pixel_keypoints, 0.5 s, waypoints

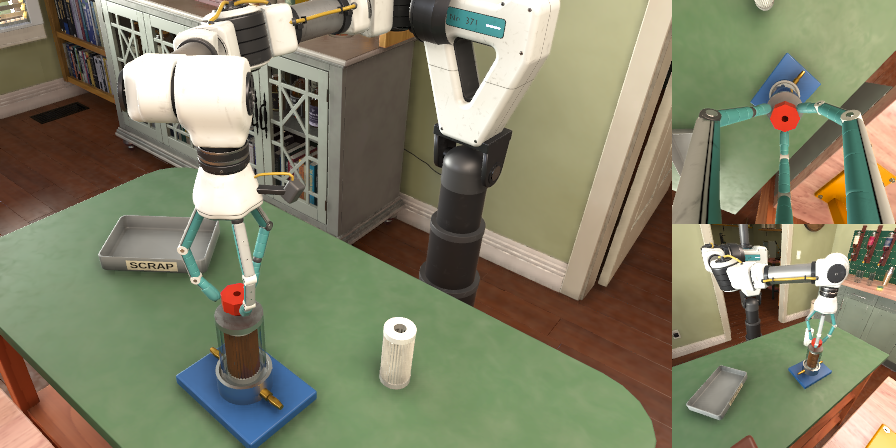R -135 96 817, -2 82 57, -55 46 -69, 45, tips 0 -29 199, 25 14 200, -25 15 200. Camera 744, 2 -83 -56

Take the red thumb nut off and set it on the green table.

R394496501427609468375600534t500496500i505503499m496502500
